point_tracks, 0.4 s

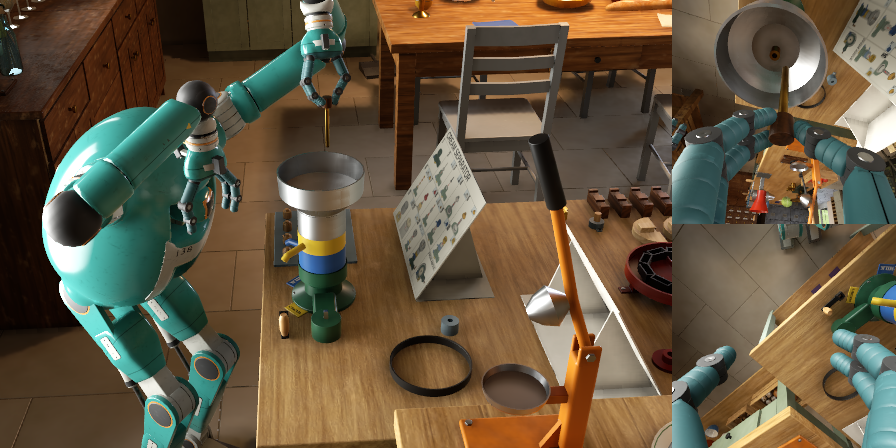R -241 -19 1521, 3 85 52, 60 -43 68, 86, tips 0 -53 145, 12 51 147, -12 51 147. L -19 -272 1708, 11 99 10, 96 -13 25, 13, tips 0 16 145, 12 -14 146, -12 -15 146. Base. Camera 1871, -2 -86 -51
0: (203.3, 157.5, 1.459)
1: (190.5, 225.1, 1.485)
2: (229.2, 201.9, 1.557)
3: (0.000, -0.053, 0.145)
4: (0.012, 0.051, 0.147)
5: (-0.012, 0.051, 0.147)
10: (320.1, 41.6, 1.695)
11: (333.6, 96.9, 1.712)
12: (318.9, 98.3, 1.704)
13: (0.000, 0.016, 0.145)
14: (0.012, -0.014, 0.146)
15: (-0.012, -0.015, 0.146)
base: (0.000, 0.000, 0.000)

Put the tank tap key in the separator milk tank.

0: (203.3, 157.6, 1.459)
1: (190.4, 225.3, 1.485)
2: (229.3, 202.0, 1.557)
3: (0.000, -0.052, 0.145)
4: (0.012, 0.052, 0.147)
10: (316.5, 61.8, 1.668)
11: (324.5, 118.5, 1.684)
12: (315.2, 119.0, 1.681)
13: (0.000, 0.004, 0.140)
14: (0.012, -0.006, 0.143)
15: (-0.012, -0.005, 0.143)
